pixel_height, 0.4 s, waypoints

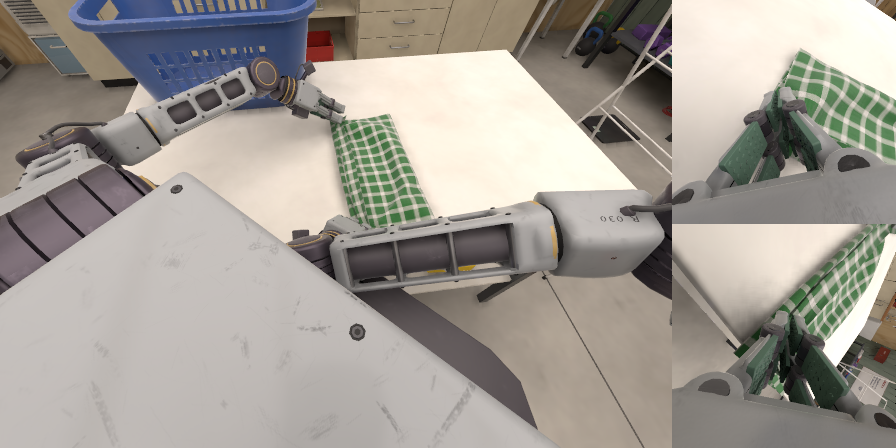R 45 487 294, 34 67 66, 37 -74 56, 3. L 3 483 680, 79 57 23, 56 -52 -64, 2. Camera 532, 0 85 53, 100 0 0

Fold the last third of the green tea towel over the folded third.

R354227046500500500502 L335112050500500497498
